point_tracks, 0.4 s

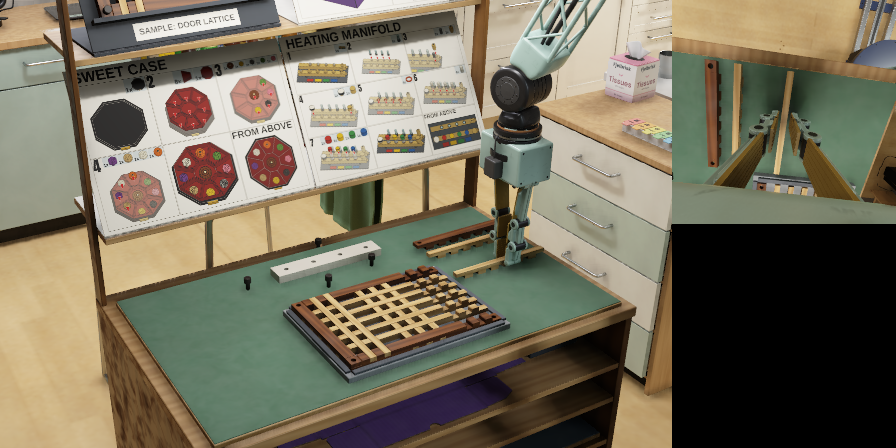R 339 50 1900, 1 89 45, 49 39 -78, 22. Base. Camera 950, 0 -89 -45
0: (511.1, 193.3, 1.846)
1: (499.8, 244.1, 1.916)
2: (513.2, 252.9, 1.883)
base: (0.000, 0.000, 0.000)

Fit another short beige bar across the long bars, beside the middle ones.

0: (511.4, 193.0, 1.845)
1: (503.4, 246.1, 1.907)
2: (509.9, 250.3, 1.891)
